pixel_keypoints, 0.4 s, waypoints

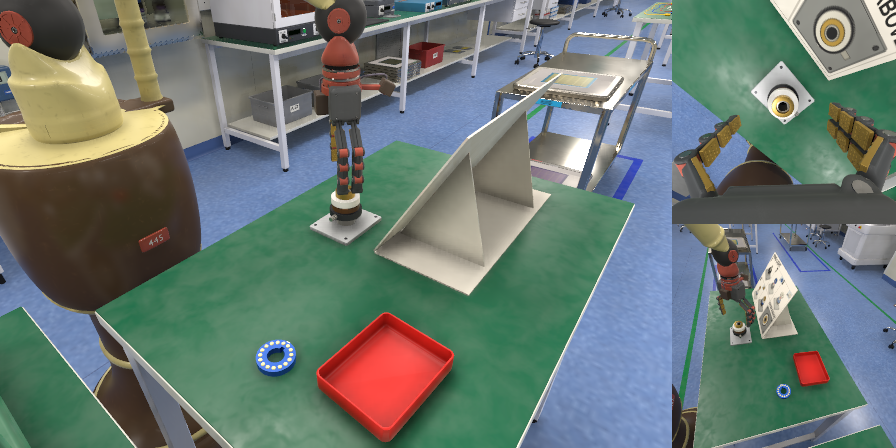R 12 -93 816, 2 84 55, 18 54 -83, 131. Camera 486, -3 -84 -55

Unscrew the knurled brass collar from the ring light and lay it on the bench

R507354519503425491513459547
